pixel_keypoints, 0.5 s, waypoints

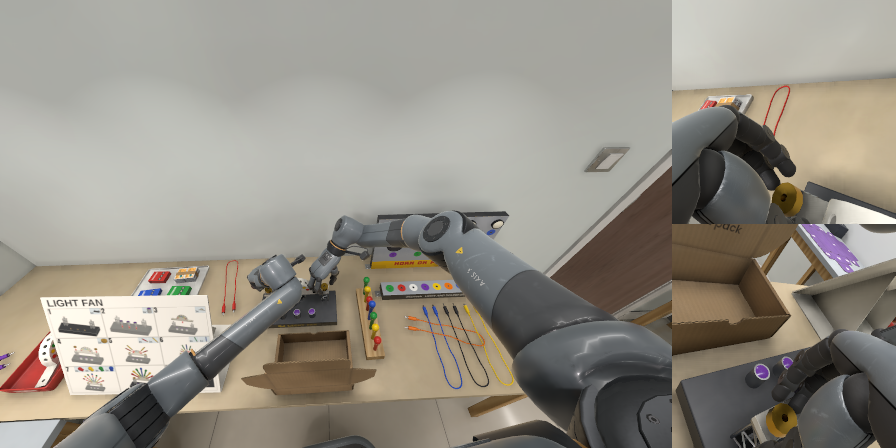R -36 211 767, 0 75 66, -80 40 -45, 35, tips 17 21 124, 26 73 125, 6 72 124, -13 40 66. L -227 216 760, 0 75 66, 81 39 -43, 35, tips 17 -21 124, 26 -73 124, 6 -72 125, -13 -40 66. Base. Camera 782, 0 -74 -67

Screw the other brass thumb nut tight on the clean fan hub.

R486558499490588490485594508t502525494i498485497m500487497r500500498 L425560500435597509430590491t500487499i499510499m500511499r500500499 B500500501
